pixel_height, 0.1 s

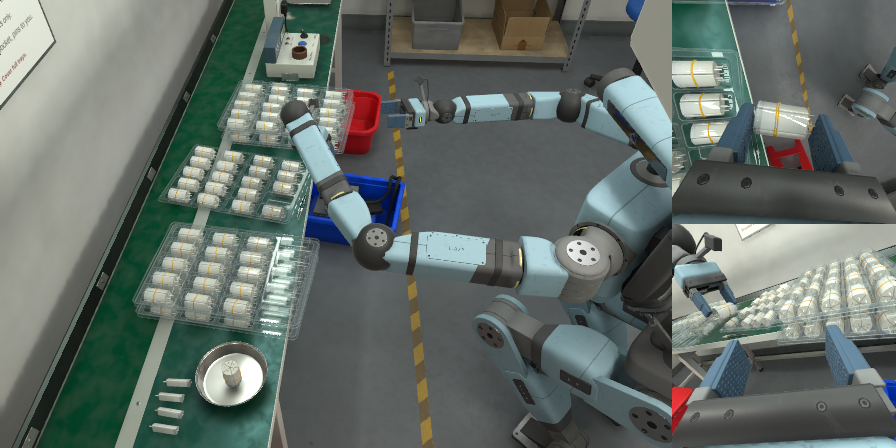R 141 1013 1406, -99 -5 -15, -16 17 97, 82. L -60 991 1197, 29 92 26, 90 -17 -41, 61. Camera 1119, -1 73 69, 100 1 0

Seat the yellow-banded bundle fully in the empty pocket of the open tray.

R383113098504508495500 L309159120493496507490
